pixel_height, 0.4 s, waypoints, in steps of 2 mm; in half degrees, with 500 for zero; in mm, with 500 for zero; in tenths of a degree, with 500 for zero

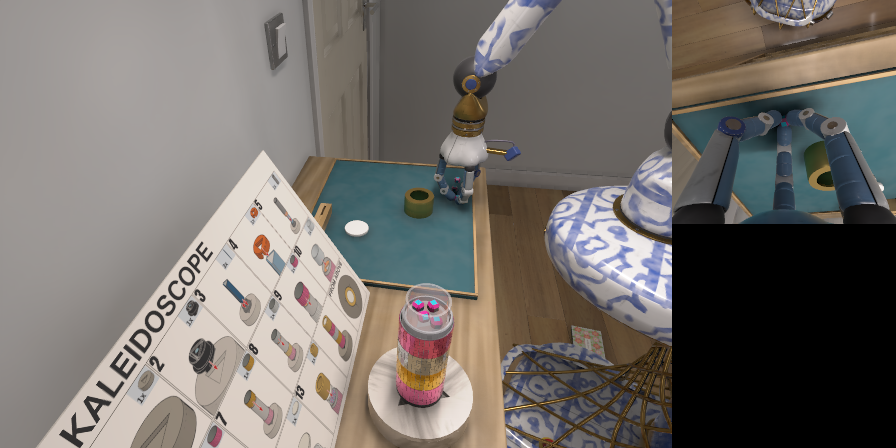R 232 522 765, 0 100 0, -81 0 -59, 8, tips 0 -12 146, 10 6 146, -10 6 146. Base. Camera 1364, -3 61 79, 100 5 0

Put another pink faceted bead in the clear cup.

R457191425500500500492t500507496i491495494m510494494 B500500500
